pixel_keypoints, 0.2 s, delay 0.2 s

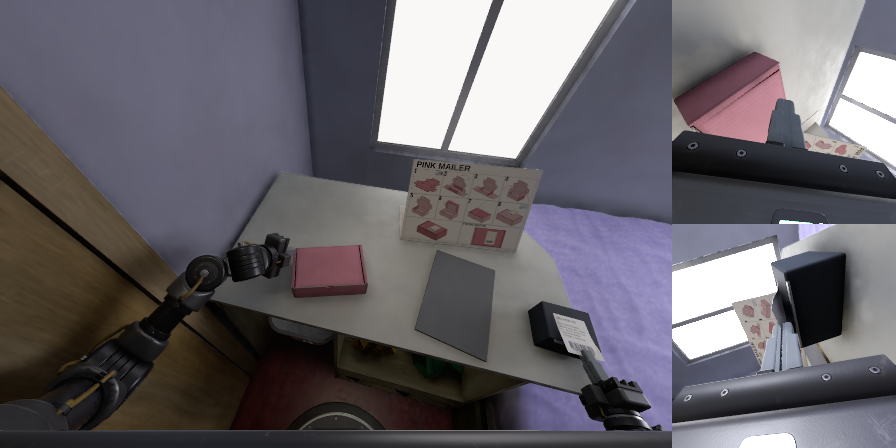R 615 326 623, 21 -59 78, -6 79 61, 0. L -139 82 774, 32 -3 95, 31 -94 -13, 0. Base. Head 0 49. Camera 780, 0 -66 -75

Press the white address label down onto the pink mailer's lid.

R802800411766704428762708422 L432547499455532498452545500 B500500500 E501500
